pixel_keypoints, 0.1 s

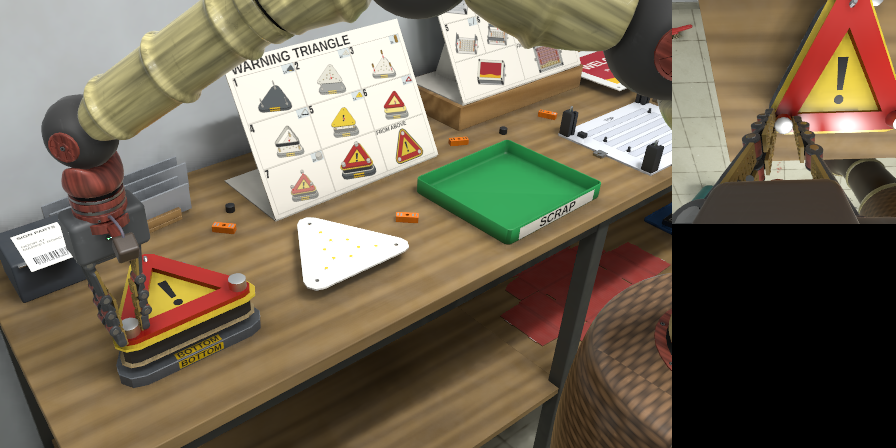R -277 128 920, 2 83 55, 80 -35 49, 24. Base. Camera 709, -1 -83 -55

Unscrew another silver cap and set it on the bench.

R275533501283655496301629504 B500500500
